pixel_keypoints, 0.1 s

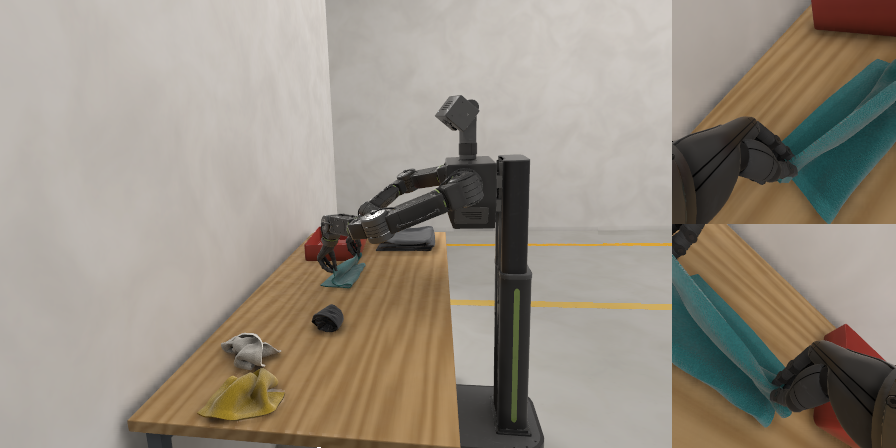R 88 133 2139, 22 96 17, -94 16 31, 0, tips 13 31 105, 19 44 106, 3 42 105, -11 39 102, -24 40 92. L -10 178 1942, 44 89 16, 80 -30 -52, 0, tips 13 -33 106, 19 -45 106, 4 -43 107, -10 -39 102, -23 -40 92. Base. Camera 676, -6 -97 -22

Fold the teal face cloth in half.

R511507504521544501517546502t501517493i498491496m500496497r500500500l500500500 L481528503498566502494568502t502480492i499510496m500507497r500500500l500499500 B500500500
